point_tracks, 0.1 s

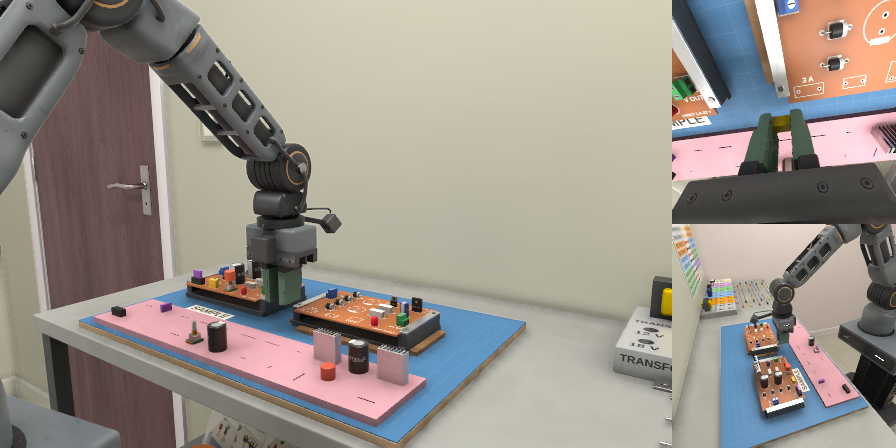R -80 104 792, 1 99 17, 81 9 -59, 17. Base. Camera 306, -1 -99 -17
0: (279.5, 213.0, 0.771)
1: (272.9, 290.0, 0.802)
2: (291.1, 294.1, 0.781)
base: (0.000, 0.000, 0.000)

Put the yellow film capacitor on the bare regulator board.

0: (313.5, 215.3, 0.752)
1: (310.1, 295.1, 0.778)
2: (320.9, 297.4, 0.766)
